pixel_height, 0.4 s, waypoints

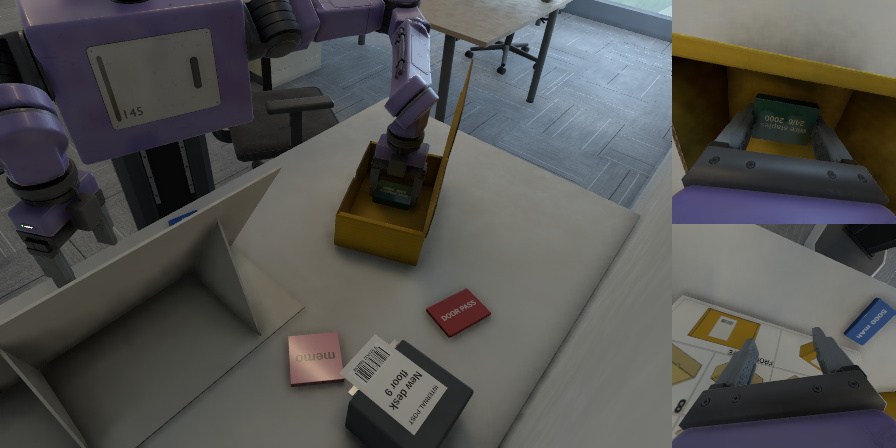R -323 475 400, 0 100 0, 22 0 98, 76. L 150 581 692, 0 100 0, 95 0 -31, 75. Base. Camera 596, 4 70 71, 100 -5 0

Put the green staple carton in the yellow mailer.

R086257122500500500505 L393192015500500500515 B500500500
